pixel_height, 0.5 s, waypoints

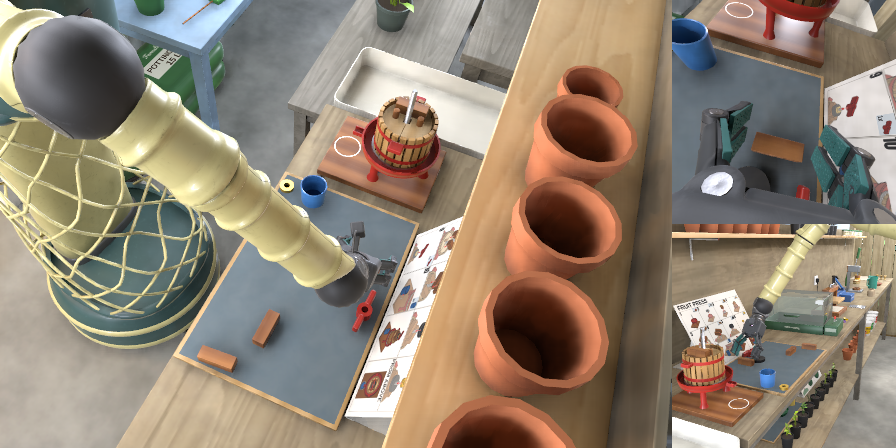R 133 951 525, 29 75 60, 90 0 -43, 86. Base. Camera 1010, 6 84 53, 100 -8 0

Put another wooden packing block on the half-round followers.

R364259048500500500500 B500500500
